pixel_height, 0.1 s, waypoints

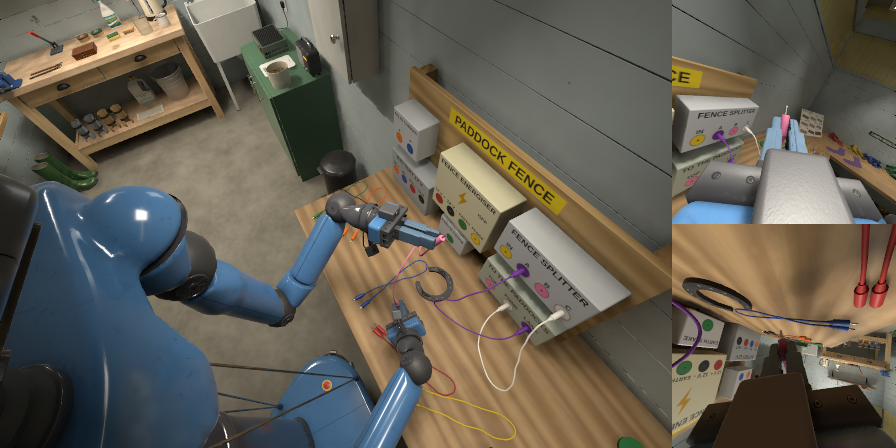R 54 935 300, -6 54 84, -89 35 -30, 12. L 112 561 317, 84 -11 -52, -53 -26 -81, 11. Base. Camera 1024, -13 83 55, 99 15 0

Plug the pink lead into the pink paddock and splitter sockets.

R412322144492476447488 L446277328507486568489 B500501500
